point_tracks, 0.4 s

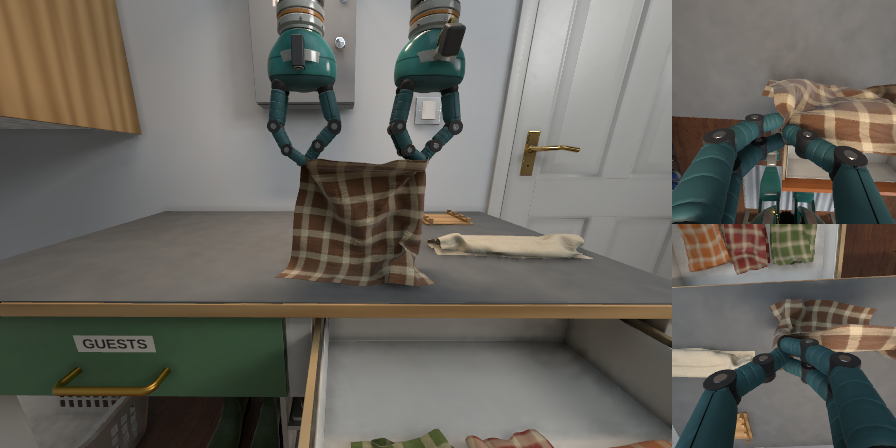R 123 -98 347, -1 97 26, -100 -1 0, 0, tips 0 -4 142, 12 4 144, -12 5 144. L -45 -98 347, 0 96 27, 100 0 0, 0, tips 0 7 142, 12 -8 145, -12 -5 144. Base. Head 0 15. Camera 363, 0 -97 -26
0: (428.9, 60.8, 0.316)
1: (426.7, 155.4, 0.347)
2: (412.9, 155.3, 0.347)
3: (0.000, -0.004, 0.142)
4: (0.012, 0.004, 0.144)
5: (-0.012, 0.005, 0.144)
10: (301.1, 60.1, 0.315)
11: (311.0, 155.0, 0.347)
12: (297.2, 155.0, 0.347)
13: (0.000, 0.007, 0.142)
14: (0.012, -0.008, 0.145)
15: (-0.012, -0.005, 0.144)
base: (0.000, 0.000, 0.000)
head: (-0.001, 0.261)

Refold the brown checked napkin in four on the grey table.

0: (416.3, 97.4, 0.367)
1: (415.4, 177.1, 0.398)
2: (403.4, 177.0, 0.398)
3: (0.000, 0.010, 0.133)
4: (0.012, -0.008, 0.137)
5: (-0.012, -0.009, 0.137)
10: (305.6, 96.6, 0.366)
11: (314.0, 176.4, 0.397)
12: (301.8, 176.4, 0.397)
13: (0.000, -0.011, 0.132)
14: (0.012, 0.007, 0.138)
15: (-0.012, 0.009, 0.137)
head: (-0.003, 0.262)
